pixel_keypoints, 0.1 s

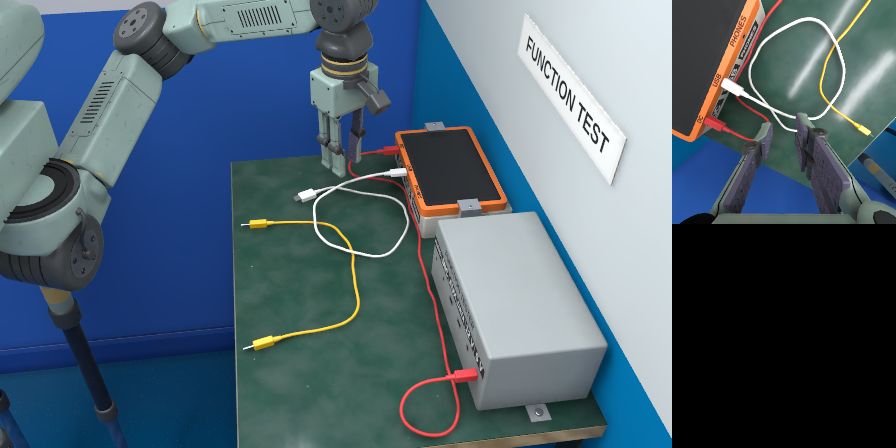R 13 -104 1038, 1 75 66, -78 42 -47, 29. Base. Camera 685, 0 -75 -66

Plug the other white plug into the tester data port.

R500294503507385507494411497 B500500500
